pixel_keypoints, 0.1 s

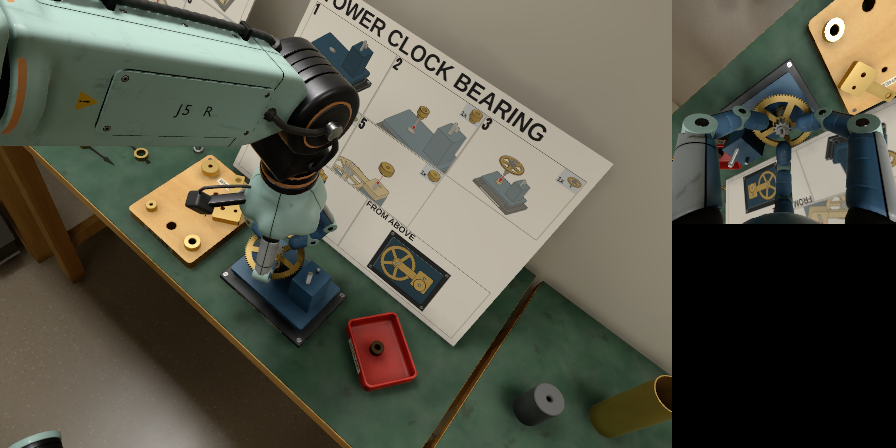R -76 31 628, -19 55 81, 24 -78 58, 33, tips 0 -27 133, 20 11 133, -20 11 132. Base. Camera 612, 19 -55 -81

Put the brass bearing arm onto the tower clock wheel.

R447437495425559487449494504t500493501i509505502m491506502 B500500500
